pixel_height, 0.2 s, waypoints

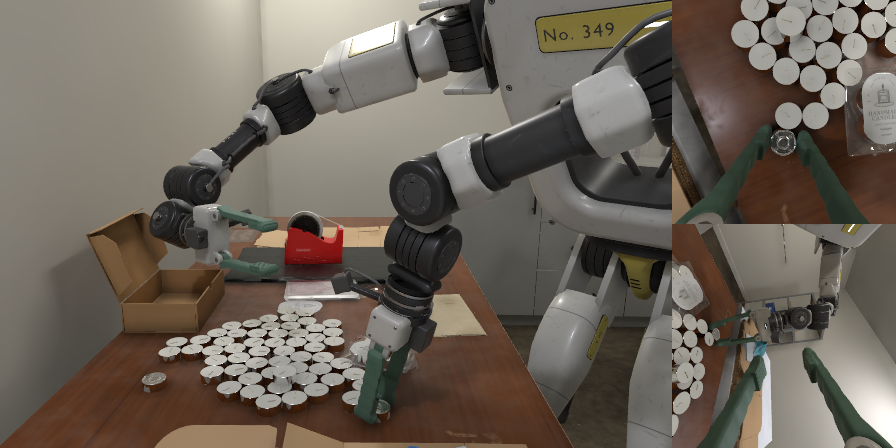R -113 224 790, 75 0 -66, 2 -100 3, 54. L 52 417 667, -22 96 15, 56 0 83, 36. Camera 439, 0 23 97, 100 1 0

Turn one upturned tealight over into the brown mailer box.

R264247215 L375399023500500500494
